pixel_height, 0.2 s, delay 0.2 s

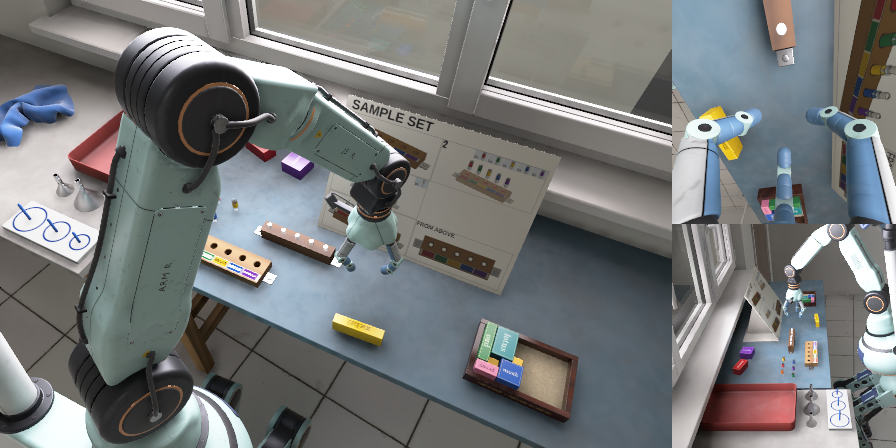R 80 748 509, 2 100 0, 91 -2 42, 58, tips 0 -37 146, 32 18 146, -32 19 147. Base. Camera 830, 2 78 62, 100 -2 0

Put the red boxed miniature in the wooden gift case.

R325234082504528499499t500500500i500500500m500500500
